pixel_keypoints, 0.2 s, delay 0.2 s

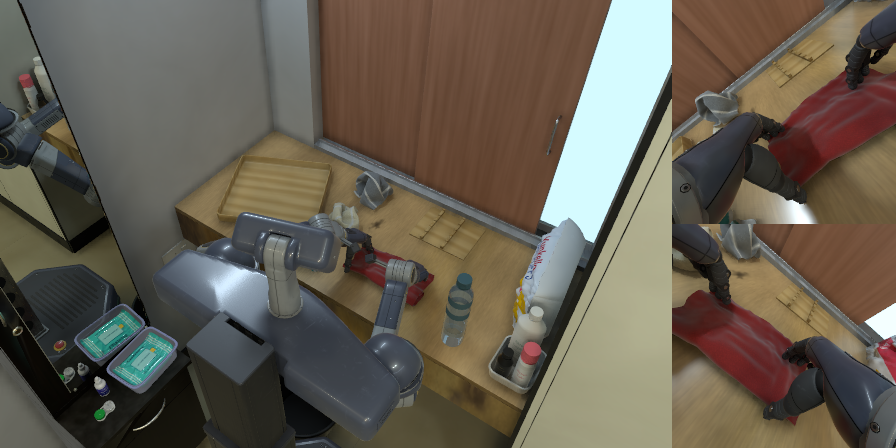R 206 187 1790, -4 66 75, 51 -63 58, 79, tips 15 1 126, 21 94 126, 4 95 125, -12 97 122, -27 94 107. L 71 108 1869, 12 73 67, -68 55 -48, 95, tips 15 8 124, 21 -102 126, 4 -102 125, -13 -102 122, -28 -101 104. Base. Camera 2235, -1 -70 -72

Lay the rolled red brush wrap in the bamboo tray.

R572558503559613502576576505t500496498i500503499m500502500r500500500l499503498 L518512503510567505532539502t500493502i500501501m500502500r500504500l500502501 B500500500
